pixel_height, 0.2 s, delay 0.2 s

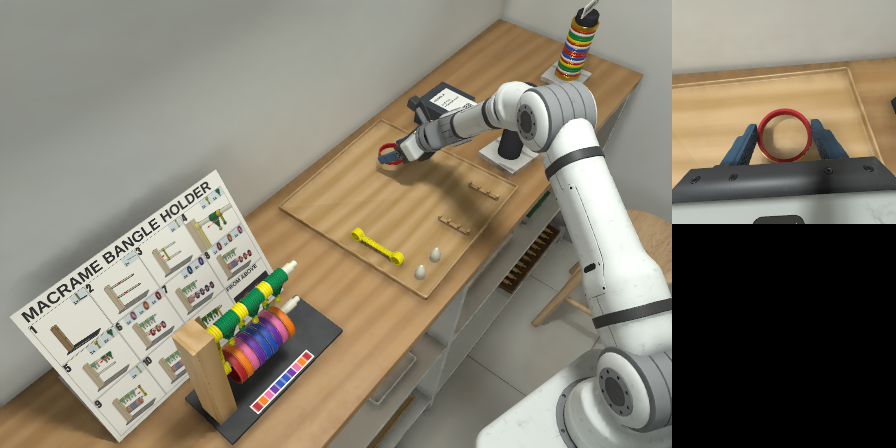R 140 960 1062, -55 71 44, 63 0 77, 68. Base. Camera 1015, 0 76 65, 100 0 0

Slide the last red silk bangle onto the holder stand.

R391150058499500501490 B500500500
